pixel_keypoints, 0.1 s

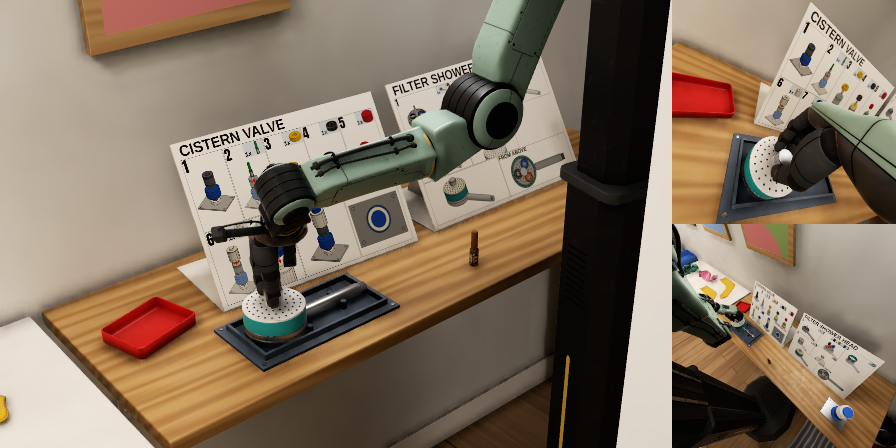R -106 107 1574, 4 88 47, -19 -45 87, 24, tips 19 34 148, 31 74 150, 8 81 151, -13 51 67. Base. Camera 908, -4 -89 -46

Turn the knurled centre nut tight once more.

R429500500437611496432584504t500493500i500511500m500507499r500499506 B500500500
